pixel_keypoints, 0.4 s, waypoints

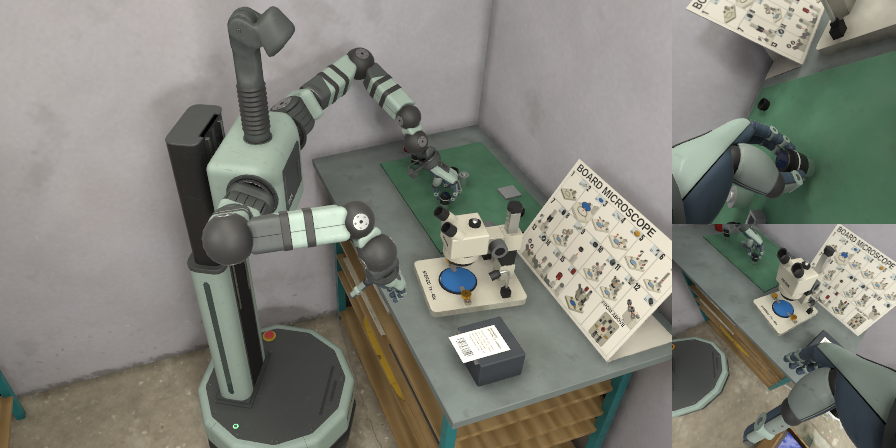R 76 142 1319, -43 59 68, 84 -3 55, 81, tips 13 -10 103, 18 89 104, 3 90 105, -11 90 102. L 324 -80 1890, 3 77 64, -98 -12 19, 22, tips 13 -22 104, 20 -57 105, 5 -58 105, -8 -34 54. Base. Camera 1209, -4 -77 -64

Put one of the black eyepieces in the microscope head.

R564553500t500500500i500500500m500500500r500500500 L611404496603453495612455497t504470487i498516495m500516493r500500497 B500500500
